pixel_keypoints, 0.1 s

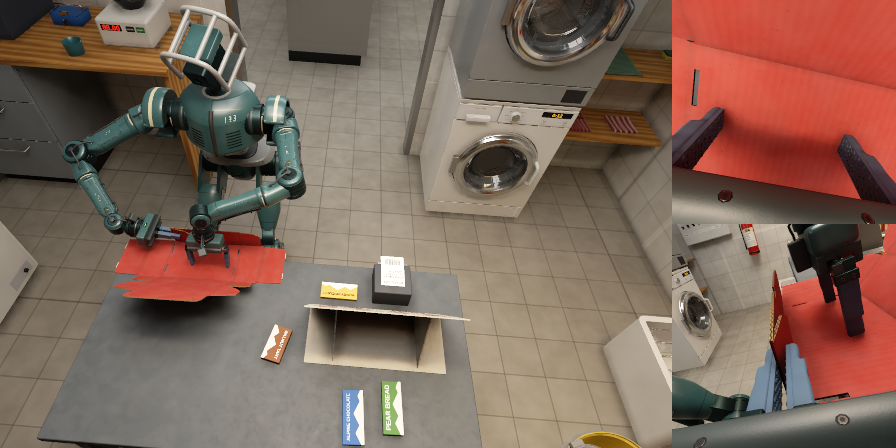R -556 38 1440, 98 18 13, -6 77 -64, 6. L -430 133 1403, -5 75 66, -100 -8 1, 110. Base. Camera 1194, 4 -64 -76

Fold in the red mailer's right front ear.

R307506500343509502340522498 L370521507355556508395561507 B500500500
